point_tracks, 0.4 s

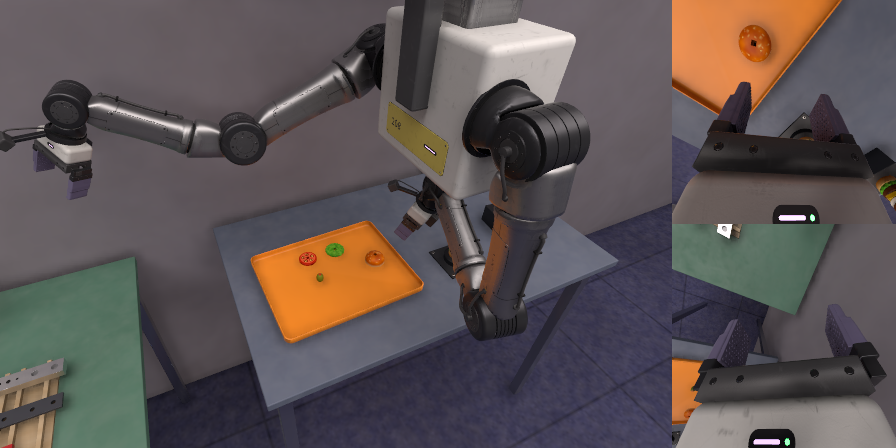R -582 -96 826, -44 75 49, -79 -58 18, 94. L 203 3 1100, -34 55 76, 55 -54 64, 73. Base. Camera 846, 0 -77 -64
0: (65.5, 127.9, 0.768)
1: (77.9, 192.8, 0.816)
2: (42.1, 162.6, 0.837)
10: (429.9, 198.6, 1.009)
11: (414.3, 215.5, 1.129)
12: (400.0, 233.4, 1.070)
base: (0.000, 0.000, 0.000)

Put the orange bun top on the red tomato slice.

10: (399.4, 211.1, 1.040)
11: (384.3, 227.0, 1.158)
12: (373.3, 246.7, 1.093)
